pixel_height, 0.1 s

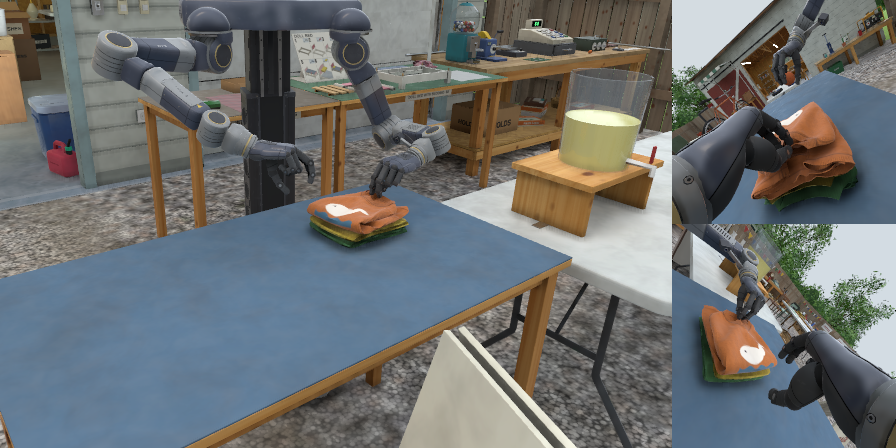R -80 486 1330, 47 87 -11, 88 -47 5, 50, tips 15 14 125, 24 80 126, 7 79 126, -10 40 66, -21 39 60. L 128 553 1456, -44 85 -30, 57 52 63, 0, tips 16 -45 122, 23 -58 125, 4 -49 122, -10 -43 56, -22 -42 51. Base. Camera 639, 1 41 91, 100 -3 0

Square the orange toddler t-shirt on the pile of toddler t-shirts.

R296182153500500500501t500500500i500500500m500500500r500500500l500500500 L378189093496501502500t503477488i497515493m501508495r500500500l500500500 B500500500
